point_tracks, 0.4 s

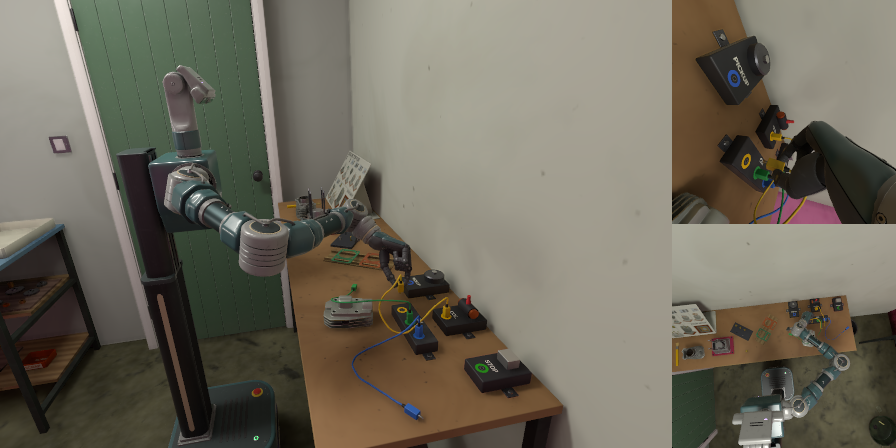R 167 151 944, 12 91 -39, 99 -9 8, 3, tips 16 34 124, 16 59 125, 7 45 64, -10 42 57, -22 41 52. Base. Camera 581, -5 -94 -35
0: (391.2, 238.1, 0.990)
1: (395.0, 281.4, 0.943)
2: (403.6, 280.5, 0.944)
3: (0.016, 0.034, 0.124)
4: (0.016, 0.059, 0.125)
5: (0.007, 0.045, 0.064)
6: (-0.010, 0.042, 0.057)
7: (-0.022, 0.041, 0.052)
base: (0.000, 0.000, 0.000)

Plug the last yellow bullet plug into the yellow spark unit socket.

0: (391.7, 247.7, 1.004)
1: (397.1, 288.5, 0.940)
2: (404.7, 287.7, 0.941)
3: (0.016, 0.040, 0.122)
4: (0.017, 0.052, 0.123)
5: (0.006, 0.044, 0.064)
6: (-0.011, 0.042, 0.058)
7: (-0.021, 0.041, 0.052)
